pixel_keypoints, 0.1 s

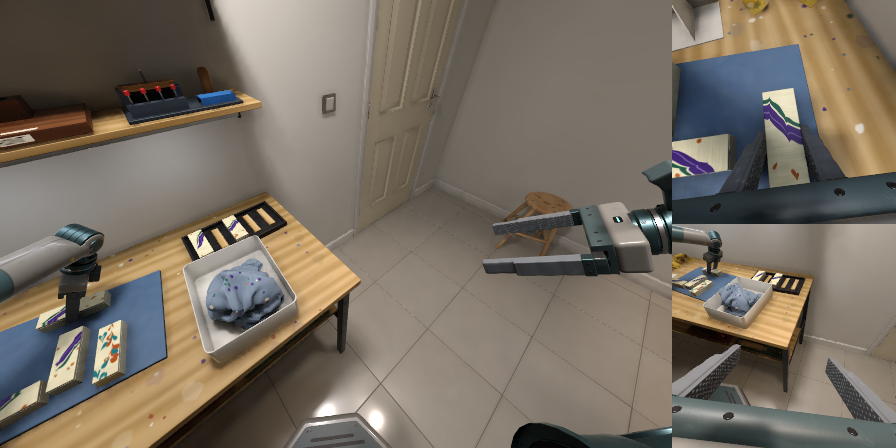R 311 42 433, -67 18 72, 59 -45 67, 128. L -777 251 664, -47 81 35, -53 -58 62, 49. Base. Camera 675, 0 -73 -68

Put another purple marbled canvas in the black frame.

R750518499654564499662504499 L234573472234607469231631479 B500500500
